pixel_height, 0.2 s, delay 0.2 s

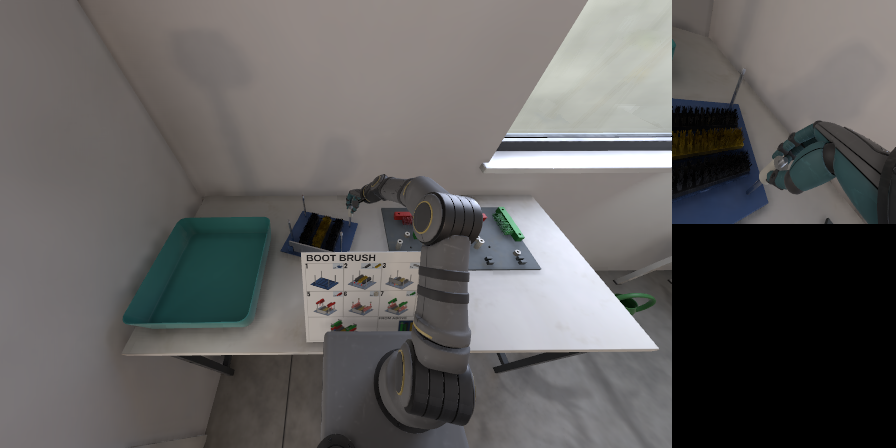R 60 626 604, -20 98 -6, -34 -2 94, 13, tips 13 27 105, 20 52 106, 6 53 104. Base. Head 0 50. Camera 749, 0 77 64, 100 0 0

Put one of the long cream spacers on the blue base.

R350218063489499525487t500508498i500496499m499498500 B500500500
